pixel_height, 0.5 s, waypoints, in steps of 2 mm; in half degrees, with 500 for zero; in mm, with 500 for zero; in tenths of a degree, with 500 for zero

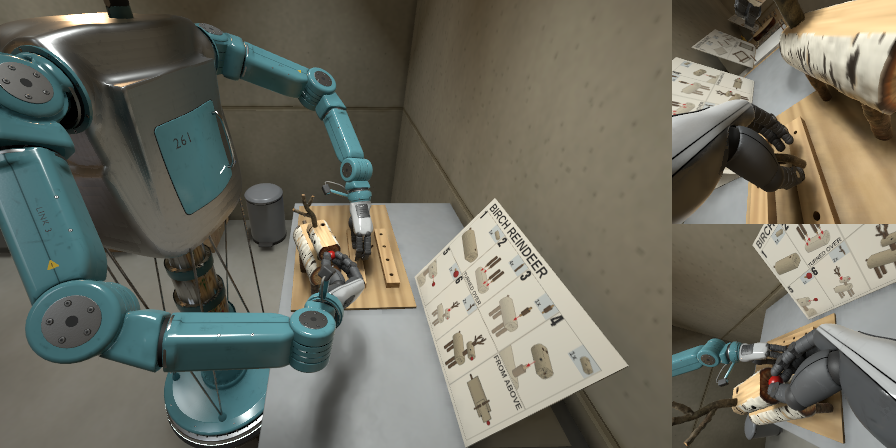R 0 447 495, -32 0 95, 82 50 27, 8, tips 15 34 123, 23 56 124, 7 59 125. L 68 593 691, -3 100 -4, -27 3 96, 34, tips 15 -23 124, 24 -72 126, 7 -72 125. Base. Camera 1460, 1 59 81, 100 -1 0

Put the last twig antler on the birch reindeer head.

R332257506500500500492t503517494i498491496m500492496 L356254425500500500499t500500500 B500500500
